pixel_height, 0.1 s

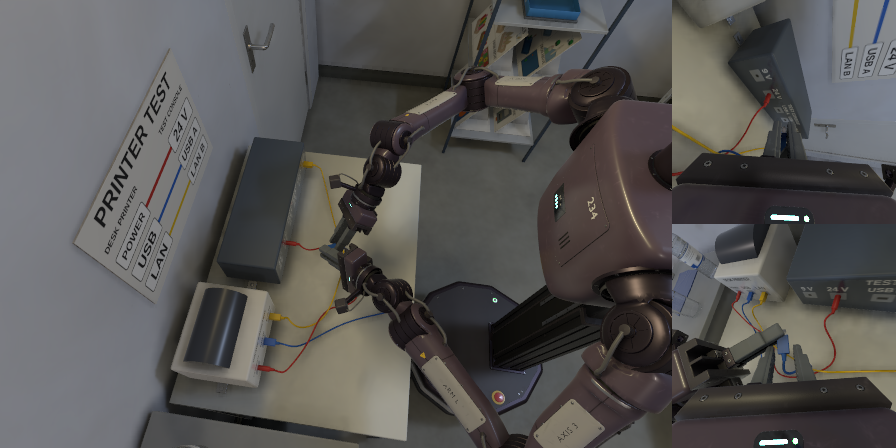R 1 881 416, -48 72 -51, -27 43 86, 26. L -27 883 394, -68 38 63, -12 -90 41, 8. Base. Camera 1027, 0 88 47, 100 0 0

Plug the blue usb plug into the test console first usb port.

R336244143500500500500 L325251144500500500492 B500500500
